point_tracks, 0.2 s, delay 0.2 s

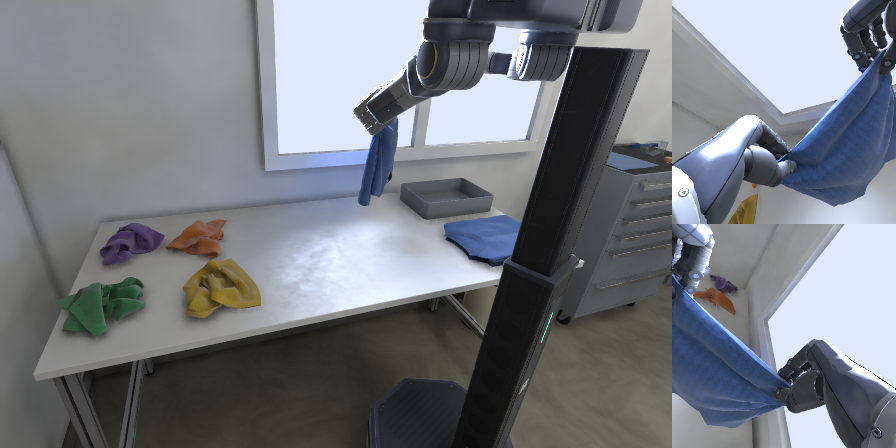R 227 -461 1461, -23 85 47, -96 -28 4, 4, tips 15 32 125, 22 51 126, 4 50 127, -12 46 121, -28 48 109. L 154 -377 1284, -19 81 55, 77 47 -43, 2, tips 17 -35 125, 22 -52 126, 3 -51 126, -12 -47 121, -27 -49 109. Base. Camera 1491, 4 -89 -46
0: (401.9, 75.0, 1.404)
1: (395.2, 107.4, 1.460)
2: (389.5, 105.8, 1.461)
3: (0.015, 0.032, 0.125)
4: (0.022, 0.051, 0.126)
5: (0.004, 0.050, 0.127)
6: (-0.012, 0.046, 0.121)
7: (-0.028, 0.048, 0.109)
10: (388.7, 79.4, 1.217)
11: (381.9, 115.9, 1.279)
12: (376.7, 113.7, 1.288)
13: (0.017, -0.035, 0.125)
14: (0.022, -0.052, 0.126)
15: (0.003, -0.051, 0.126)
16: (-0.012, -0.047, 0.121)
17: (-0.027, -0.049, 0.109)
base: (0.000, 0.000, 0.000)

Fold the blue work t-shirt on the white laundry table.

0: (401.7, 75.2, 1.402)
1: (394.6, 107.5, 1.458)
2: (389.7, 106.1, 1.459)
3: (0.022, 0.079, 0.100)
4: (0.018, 0.024, 0.112)
5: (0.005, 0.035, 0.118)
6: (-0.012, 0.042, 0.118)
10: (388.2, 79.4, 1.215)
11: (381.2, 115.9, 1.277)
12: (376.5, 113.9, 1.285)
13: (0.022, -0.081, 0.099)
14: (0.018, -0.024, 0.112)
15: (0.005, -0.037, 0.119)
16: (-0.011, -0.043, 0.119)
